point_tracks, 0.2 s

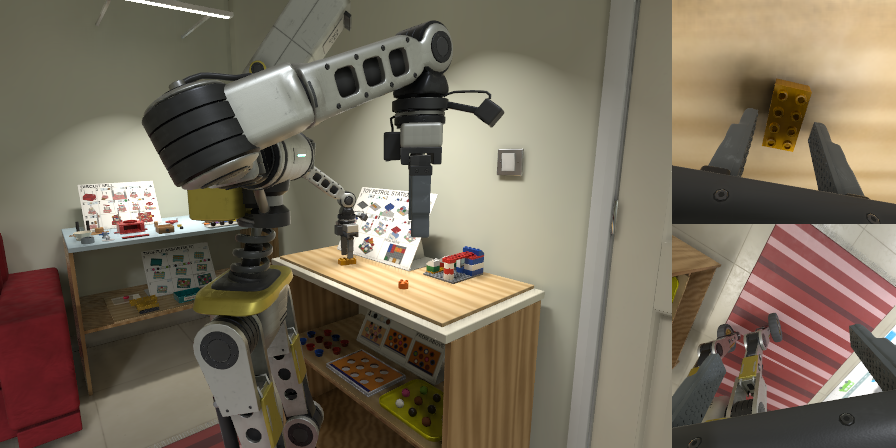R 109 -7 530, 2 98 18, -15 18 -97, 110. L 42 113 1522, 2 98 19, 38 17 -91, 46. Base. Camera 442, -2 -98 -18
0: (418.5, 124.9, 0.508)
1: (414.6, 210.2, 0.593)
2: (419.3, 227.0, 0.467)
10: (345.7, 221.7, 1.500)
11: (349.7, 254.6, 1.492)
12: (342.6, 250.6, 1.552)
base: (0.000, 0.000, 0.000)

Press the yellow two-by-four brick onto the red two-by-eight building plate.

0: (418.5, 124.9, 0.508)
1: (414.7, 210.2, 0.593)
2: (419.3, 227.0, 0.467)
10: (345.8, 225.7, 1.502)
11: (349.7, 258.6, 1.494)
12: (342.6, 254.4, 1.554)
